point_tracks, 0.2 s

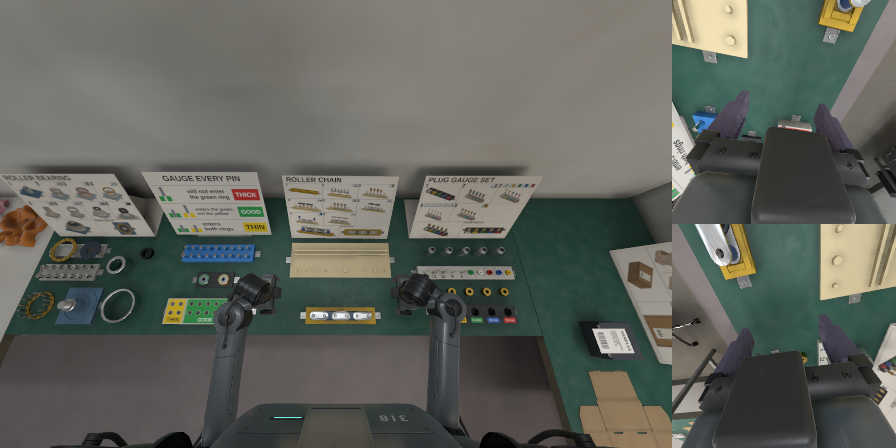R 219 252 790, 0 37 93, 1 -93 37, 94. L -220 251 790, 0 37 93, -1 93 -37, 94. Base. Head 0 69. Camera 950, 0 -36 -93
0: (407.5, 291.6, 0.678)
1: (398.8, 311.8, 0.769)
2: (395.7, 277.9, 0.811)
10: (262.2, 291.3, 0.678)
11: (270.8, 311.5, 0.769)
12: (274.3, 277.6, 0.811)
base: (0.000, 0.000, 0.000)
head: (0.000, 1.198)

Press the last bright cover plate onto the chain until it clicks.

done
